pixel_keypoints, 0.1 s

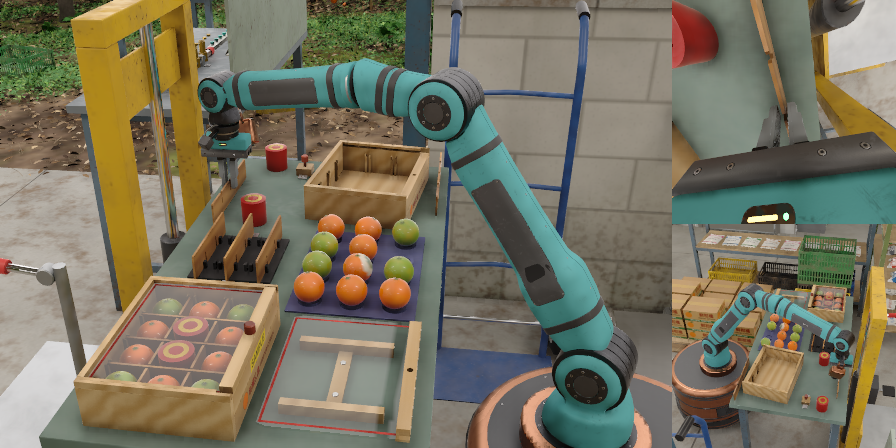R -255 -100 1783, 2 89 46, -99 -6 15, 12. Base. Camera 1570, -2 -89 -46

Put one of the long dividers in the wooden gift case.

R389367500397437500389436499 B500500500
